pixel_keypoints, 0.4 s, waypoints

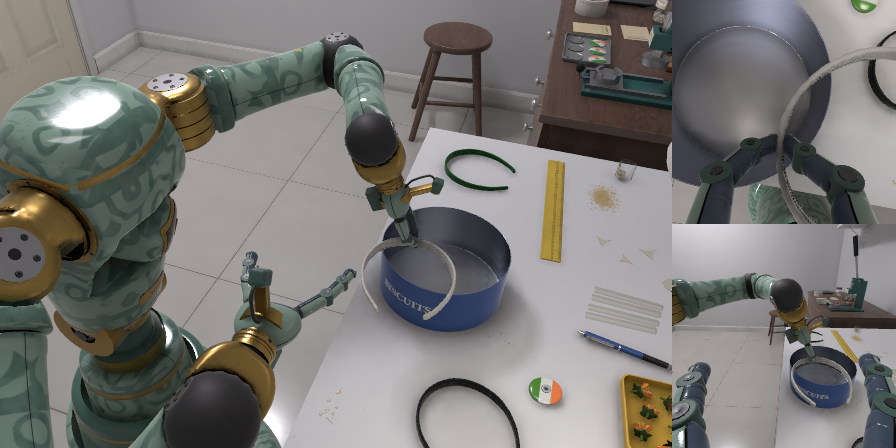R -35 42 541, 30 -57 77, 95 15 -27, 83, tips 0 -50 96, 0 49 97. L 111 24 813, 38 76 52, -20 62 -76, 0, tips 0 2 96, 0 -6 96. Camera 1436, 0 -76 -65

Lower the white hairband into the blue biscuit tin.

R408706501 L598366596620471586621459584t500483488i500525482
